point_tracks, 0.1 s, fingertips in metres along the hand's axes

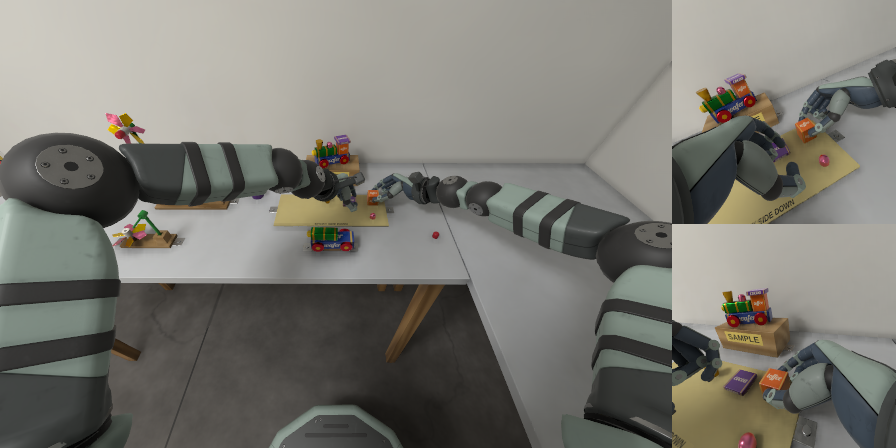R 109 -82 676, -82 38 43, 1 -74 67, 14, tips 12 21 105, 12 58 105, 6 37 62, -8 34 55. L 50 -56 620, 54 57 62, 0 73 -68, 14, tips 14 -20 91, 14 -58 92, 5 -37 62, -8 -34 56. Base. Head 0 47. Camera 473, 0 -68 -73
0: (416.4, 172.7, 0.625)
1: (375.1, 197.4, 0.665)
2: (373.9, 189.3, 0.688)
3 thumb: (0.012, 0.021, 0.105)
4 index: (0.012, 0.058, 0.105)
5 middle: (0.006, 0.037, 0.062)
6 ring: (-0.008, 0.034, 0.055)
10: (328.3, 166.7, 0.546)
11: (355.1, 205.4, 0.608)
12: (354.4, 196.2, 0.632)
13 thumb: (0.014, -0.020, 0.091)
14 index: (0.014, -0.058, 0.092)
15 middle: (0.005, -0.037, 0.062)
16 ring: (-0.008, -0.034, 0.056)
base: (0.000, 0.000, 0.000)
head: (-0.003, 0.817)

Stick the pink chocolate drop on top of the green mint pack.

0: (416.4, 172.8, 0.625)
1: (374.9, 195.7, 0.670)
2: (374.2, 191.0, 0.683)
3 thumb: (0.014, 0.037, 0.100)
4 index: (0.015, 0.041, 0.100)
5 middle: (0.006, 0.037, 0.059)
6 ring: (-0.008, 0.034, 0.052)
10: (328.3, 166.7, 0.546)
11: (355.2, 205.4, 0.608)
12: (354.4, 196.2, 0.632)
13 thumb: (0.014, -0.021, 0.090)
14 index: (0.014, -0.059, 0.091)
